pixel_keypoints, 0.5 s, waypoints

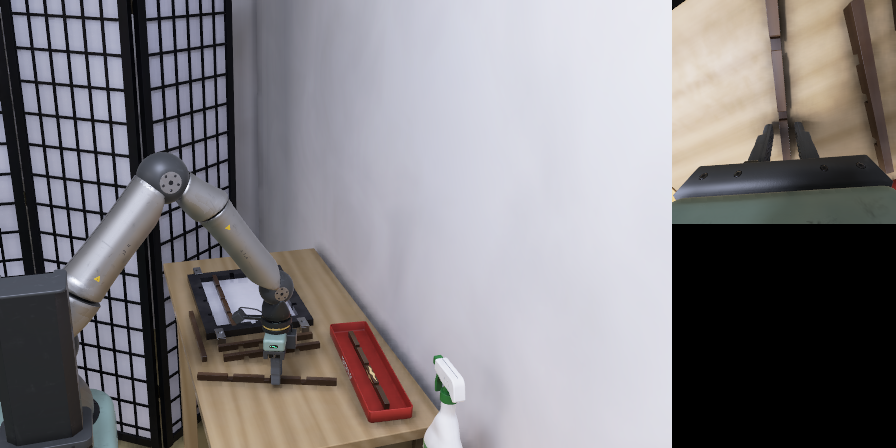R -137 348 1655, -3 93 35, 3 -35 93, 30. Camera 938, 3 -93 -36

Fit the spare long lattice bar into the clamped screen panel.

R440658501439735502441718501
